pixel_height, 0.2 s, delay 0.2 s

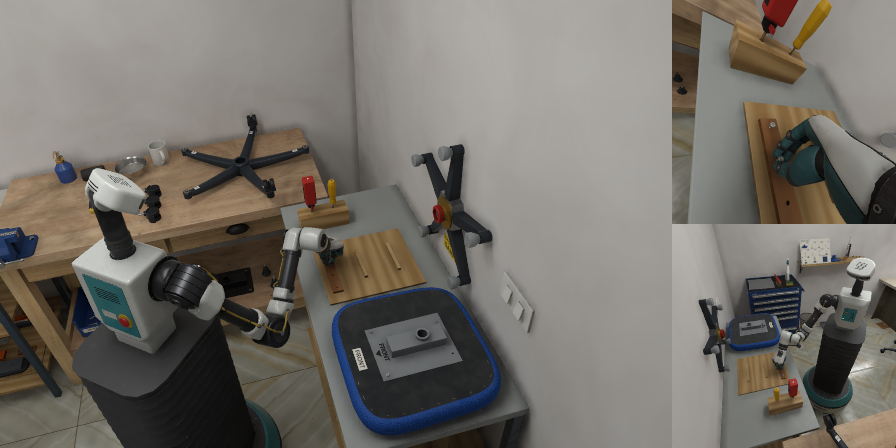R -115 1304 1366, 0 100 0, 43 0 90, 2, tips 15 37 124, 24 54 125, 6 55 125, -10 40 62, -21 39 56. Base. Camera 1337, -4 64 77, 100 7 0

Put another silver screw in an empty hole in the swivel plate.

R327259036500500500498t501505498i500497499m500498499r500501499l500501499 B500500500
